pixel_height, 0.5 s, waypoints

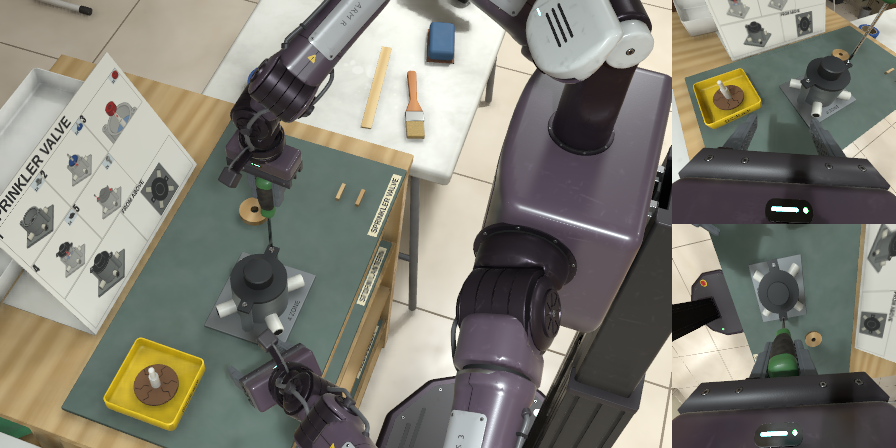R -95 1176 899, 1 100 3, -90 0 43, 29. L -108 1304 662, -44 65 62, 82 0 58, 76. Base. Camera 1434, 1 81 58, 100 -1 0

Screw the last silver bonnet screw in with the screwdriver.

R265193258500382500471 L256359130 B500500500
